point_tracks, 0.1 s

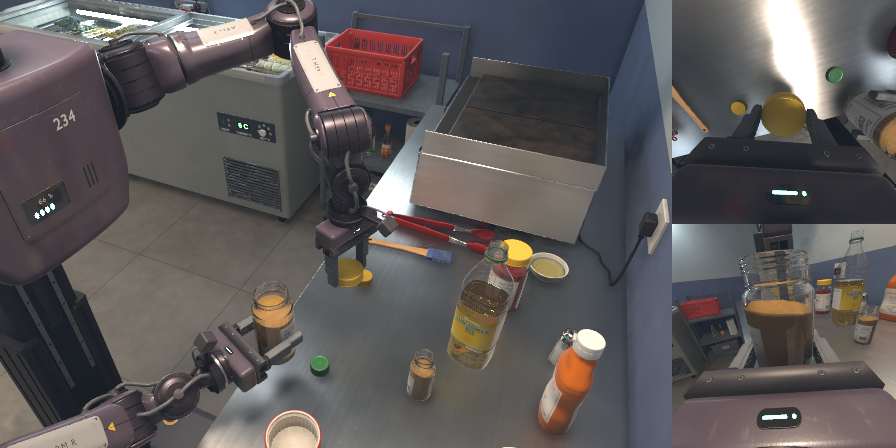R -95 180 882, 74 -41 54, 68 46 -57, 68. L 21 86 935, 2 80 60, -72 43 -55, 63. Camera 1693, 1 -79 -62
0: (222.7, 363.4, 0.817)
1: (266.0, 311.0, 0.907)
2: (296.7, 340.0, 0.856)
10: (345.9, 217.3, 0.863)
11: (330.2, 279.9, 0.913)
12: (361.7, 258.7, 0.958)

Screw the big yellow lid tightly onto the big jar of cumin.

0: (222.9, 363.5, 0.817)
1: (267.8, 312.6, 0.904)
2: (295.1, 338.4, 0.859)
10: (343.8, 190.7, 0.827)
11: (329.2, 257.2, 0.877)
12: (360.5, 237.4, 0.919)
